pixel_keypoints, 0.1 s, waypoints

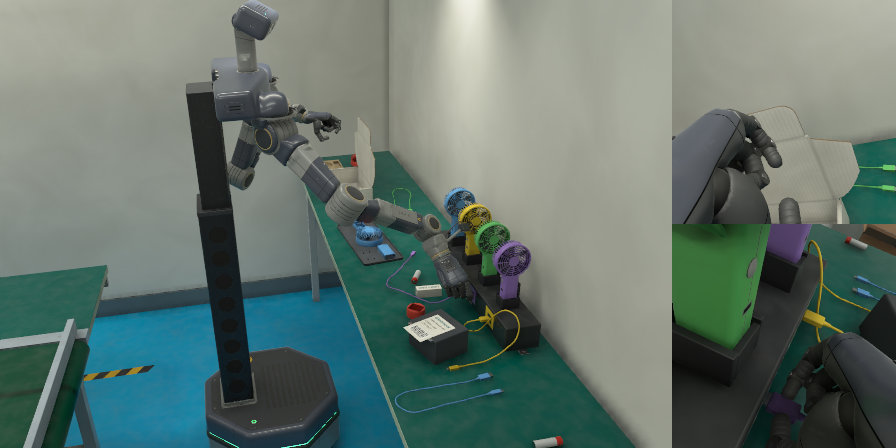R 386 218 1884, 37 81 45, 23 39 -89, 5, tips 17 32 107, 18 59 108, 6 45 62, -10 43 56, -22 42 51. L -11 -334 2442, 50 81 31, -76 58 -29, 17, tips 17 -25 106, 17 -70 108, 6 -44 74, -10 -40 66, -22 -39 59. Base. Camera 1051, -4 -90 -43

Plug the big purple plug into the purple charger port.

R612563500624605502628613498t500494500i500506499m500500500r500500500l500500501 L481329500491374499501365501t499501501i500500500m500500499r500500499l500500500
